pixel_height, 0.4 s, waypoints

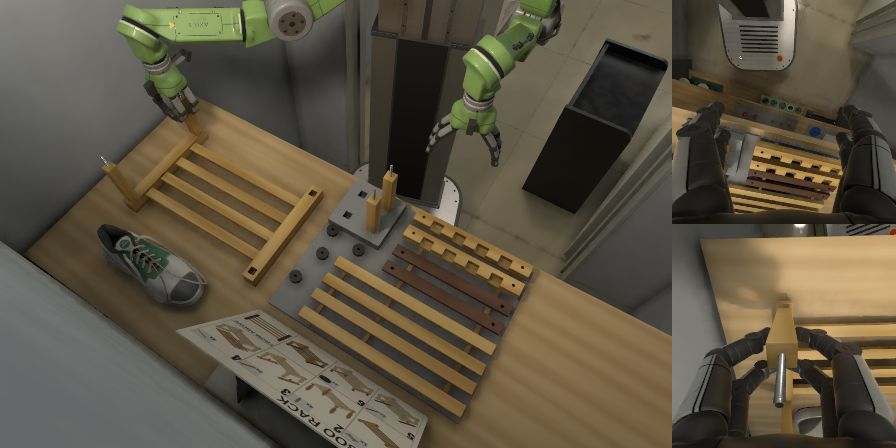R -431 896 837, 0 100 0, 84 0 -54, 19, tips 18 -18 146, 18 17 146, -18 6 143, -18 -6 143. L 253 885 689, 0 100 0, 96 0 -29, 126, tips 18 74 147, 18 -74 147, -18 -74 147, -18 74 147. Base. Camera 1024, -4 87 49, 100 4 0

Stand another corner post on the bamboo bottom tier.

R180112127500502499504t500497500i500502500m500503500r500497500 L462148139500500500500 B500500500
